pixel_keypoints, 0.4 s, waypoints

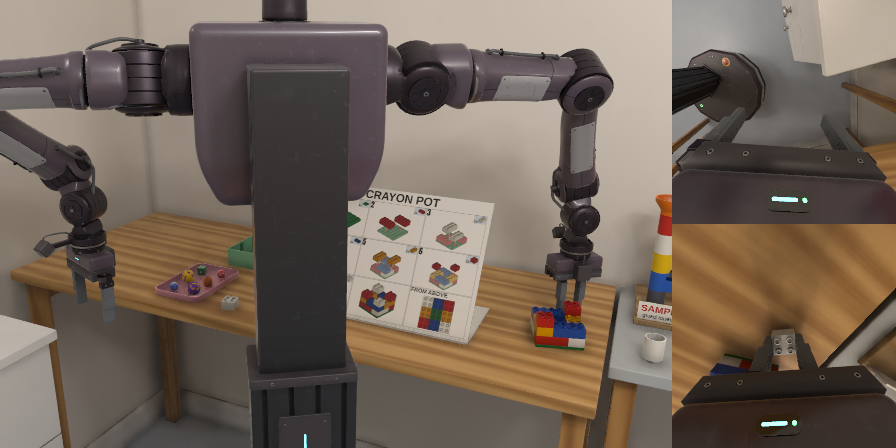R 520 182 1493, -1 95 31, 98 -6 20, 30. L -476 162 1319, -1 95 31, -70 -23 68, 110. Base. Camera 663, 1 -95 -31

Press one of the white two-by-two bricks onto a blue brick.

R731506473716584475734583472 L254536500 B500500500
